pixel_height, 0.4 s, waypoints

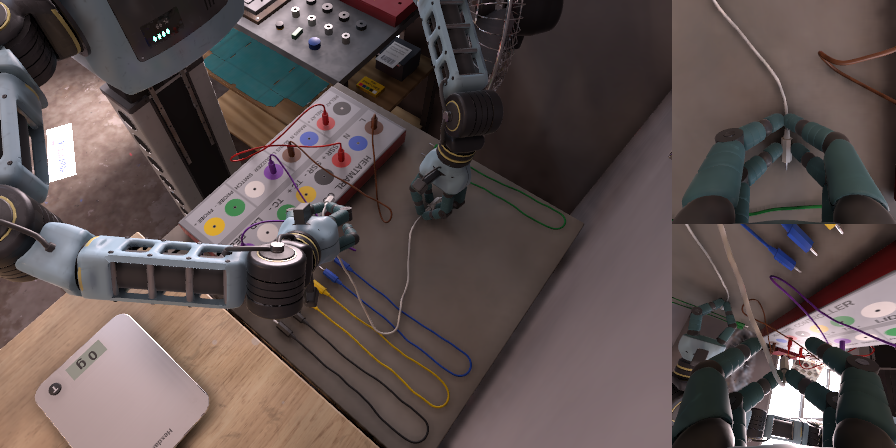R -39 616 356, 22 65 73, -97 19 12, 44, tips 19 -30 131, 19 30 131, -19 8 126, -19 -8 126. L 148 732 444, -15 98 -13, -68 -1 73, 0, tips 19 6 130, 19 -7 130, -19 -9 131, -19 15 131. Base. Camera 751, -3 87 49, 100 4 0

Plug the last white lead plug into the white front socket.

R284201181437465499499t500500500i500500500m500483490r500517490 L428189071491493502500t500499499i500503499m500505499r500493498 B500500500
